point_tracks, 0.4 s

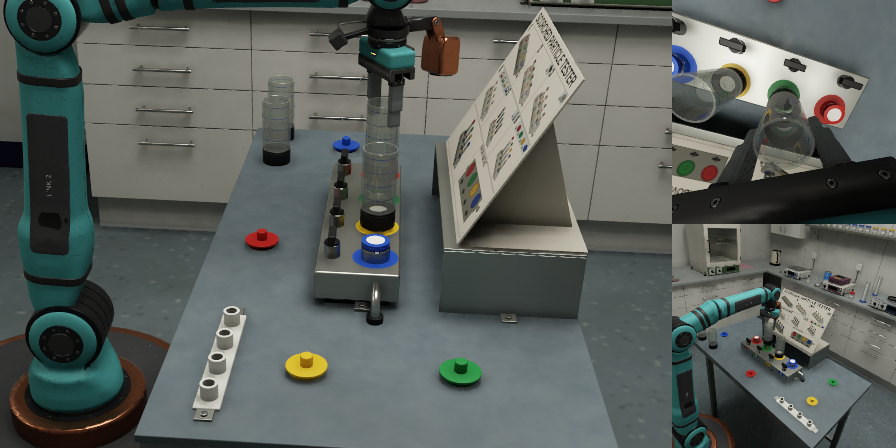R 81 -187 1599, -2 90 44, -44 -41 80, 57. Base. Camera 753, 2 -90 -44
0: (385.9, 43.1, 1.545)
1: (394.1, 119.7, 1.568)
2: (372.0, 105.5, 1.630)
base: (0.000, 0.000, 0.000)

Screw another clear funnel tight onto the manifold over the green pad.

0: (385.3, 45.0, 1.547)
1: (392.1, 120.6, 1.573)
2: (372.9, 108.2, 1.627)
